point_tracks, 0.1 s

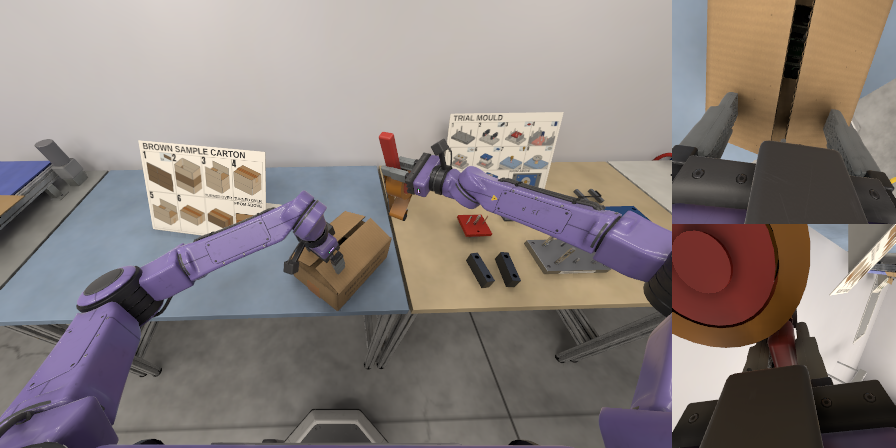R 143 -154 673, -75 -36 56, -57 78 -26, 26. L -29 86 665, 16 50 85, 75 50 -43, 94. Base. Head 0 49. Camera 692, 0 -66 -75
0: (432.3, 176.5, 0.606)
1: (393.3, 158.8, 0.679)
2: (384.4, 171.4, 0.667)
10: (313.4, 234.8, 0.563)
11: (340.4, 268.1, 0.641)
12: (308.8, 244.0, 0.690)
base: (0.000, 0.000, 0.000)
head: (0.001, 0.849)

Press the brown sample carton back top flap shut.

0: (428.1, 178.1, 0.638)
1: (389.8, 158.9, 0.697)
2: (385.6, 162.8, 0.688)
10: (313.7, 240.2, 0.579)
11: (340.1, 272.4, 0.656)
12: (309.1, 248.5, 0.706)
